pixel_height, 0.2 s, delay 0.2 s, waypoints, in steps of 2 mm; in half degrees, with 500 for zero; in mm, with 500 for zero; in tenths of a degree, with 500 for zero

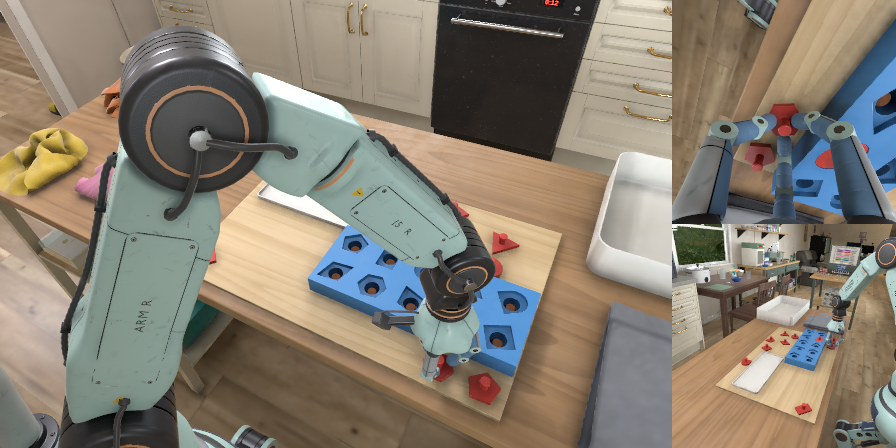R 106 689 363, 0 100 0, 52 0 86, 22, tips 0 -19 146, 16 9 147, -17 10 146. Base. Camera 1526, -6 71 70, 100 8 0

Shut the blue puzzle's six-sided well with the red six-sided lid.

R437359416500500500491t500504500i495498500m504497500 B500500500
